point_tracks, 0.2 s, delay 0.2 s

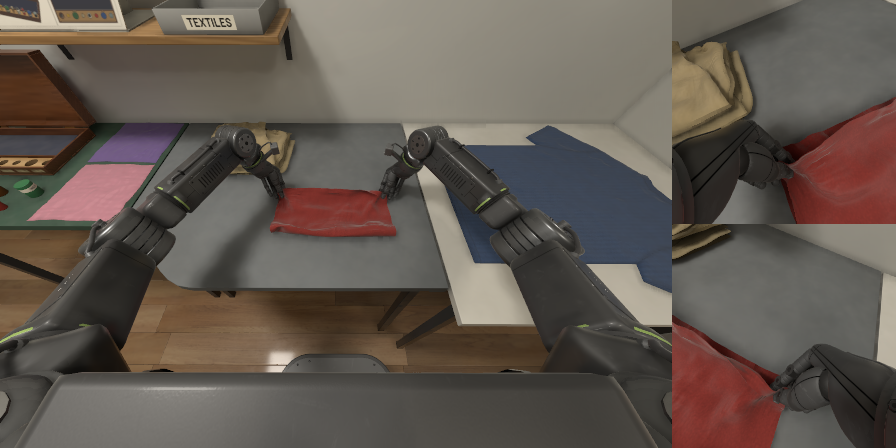R 144 -90 684, -34 84 42, 0 -44 90, 0, tips 11 36 104, 21 41 105, 1 41 107, -11 38 102, -23 40 92. L -163 -92 685, 34 84 41, 0 44 -90, 0, tips 10 -38 105, 19 -42 105, 3 -42 107, -10 -38 102, -23 -40 92. Base. Head 0 54. Camera 531, 0 -58 -82
0: (400.2, 155.5, 0.634)
1: (382.7, 194.6, 0.675)
2: (381.4, 192.5, 0.693)
3: (0.011, 0.036, 0.104)
4: (0.021, 0.041, 0.105)
5: (0.001, 0.041, 0.107)
6: (-0.011, 0.038, 0.102)
7: (-0.023, 0.040, 0.092)
10: (263.1, 154.8, 0.636)
11: (281.0, 193.8, 0.676)
12: (282.4, 191.8, 0.694)
13: (0.010, -0.038, 0.105)
14: (0.019, -0.042, 0.105)
15: (0.003, -0.042, 0.107)
16: (-0.010, -0.038, 0.102)
17: (-0.023, -0.040, 0.092)
base: (0.000, 0.000, 0.000)
head: (0.002, 0.950)

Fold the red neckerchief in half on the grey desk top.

0: (400.1, 155.5, 0.634)
1: (382.8, 195.0, 0.672)
2: (381.2, 192.1, 0.696)
3: (0.013, 0.028, 0.104)
4: (0.018, 0.051, 0.106)
5: (0.003, 0.051, 0.105)
6: (-0.011, 0.052, 0.102)
7: (-0.024, 0.054, 0.092)
10: (263.1, 154.8, 0.636)
11: (280.7, 194.3, 0.672)
12: (282.7, 191.4, 0.698)
13: (0.013, -0.027, 0.104)
14: (0.018, -0.053, 0.106)
15: (0.003, -0.052, 0.106)
16: (-0.011, -0.052, 0.102)
17: (-0.024, -0.053, 0.092)
